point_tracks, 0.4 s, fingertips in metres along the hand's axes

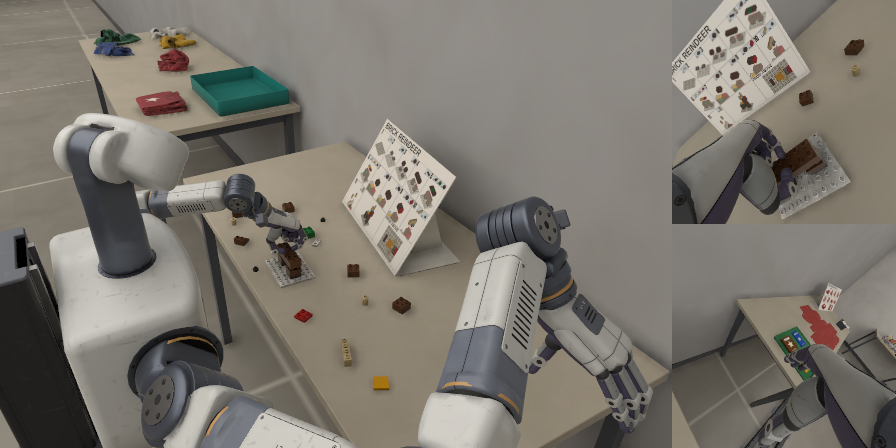R 302 201 660, 2 85 53, 80 30 -52, 96, tips 15 -12 123, 21 106 124, 4 106 125, -13 107 122, -28 104 102. L -124 74 1396, 2 85 53, -90 24 -35, 8, tips 18 -30 107, 18 -61 109, 7 -45 63, -10 -43 56, -22 -42 51. Base. Camera 853, -2 -85 -53
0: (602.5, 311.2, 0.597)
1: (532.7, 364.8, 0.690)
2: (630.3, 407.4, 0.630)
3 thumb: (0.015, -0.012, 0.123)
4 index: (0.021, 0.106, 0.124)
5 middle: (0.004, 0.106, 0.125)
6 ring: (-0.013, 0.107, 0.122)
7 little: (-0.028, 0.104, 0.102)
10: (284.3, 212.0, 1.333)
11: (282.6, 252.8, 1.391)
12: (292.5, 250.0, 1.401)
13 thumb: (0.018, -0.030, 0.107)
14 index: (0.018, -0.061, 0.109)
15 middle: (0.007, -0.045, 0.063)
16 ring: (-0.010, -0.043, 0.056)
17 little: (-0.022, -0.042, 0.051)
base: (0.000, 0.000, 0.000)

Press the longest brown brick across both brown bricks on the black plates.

0: (602.6, 311.1, 0.596)
1: (532.8, 364.7, 0.690)
2: (630.4, 407.4, 0.630)
10: (284.2, 212.4, 1.336)
11: (283.9, 252.6, 1.396)
12: (291.1, 250.8, 1.402)
13 thumb: (0.018, -0.038, 0.103)
14 index: (0.020, -0.051, 0.103)
